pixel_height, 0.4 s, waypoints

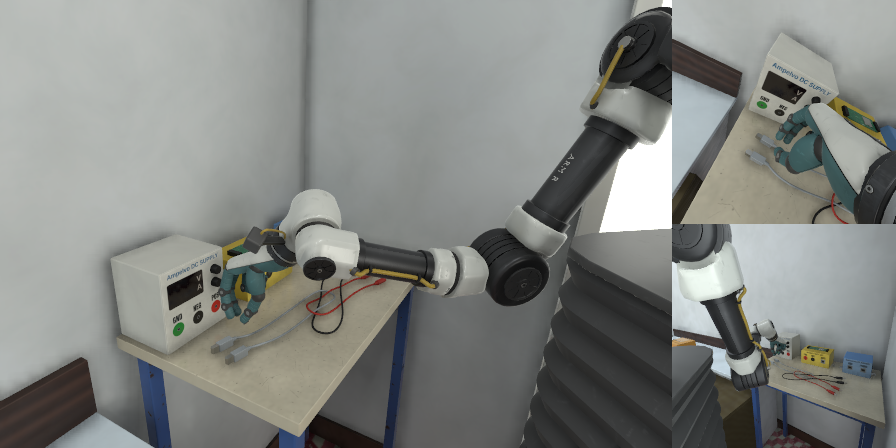R -145 374 591, -15 98 -11, -82 -6 57, 11, tips 15 36 122, 23 61 124, 6 63 124, -10 40 65, -21 39 58. Camera 442, 1 33 94, 100 -4 0

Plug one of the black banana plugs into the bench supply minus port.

R219335029500508501509t500494502i500504501m500502501r500500501l500500500
